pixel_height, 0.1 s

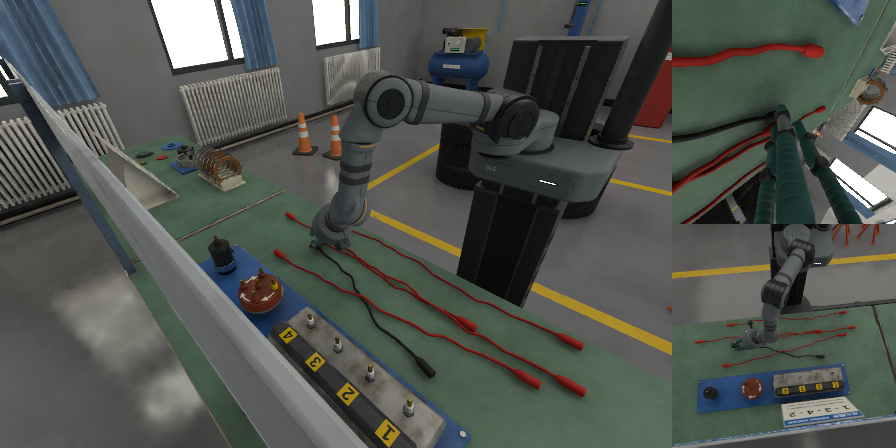R -102 584 757, -37 73 57, -93 -33 -19, 31. Base. Camera 619, -4 57 82, 100 7 0

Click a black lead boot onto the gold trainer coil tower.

R313240032500500500501 B500500500
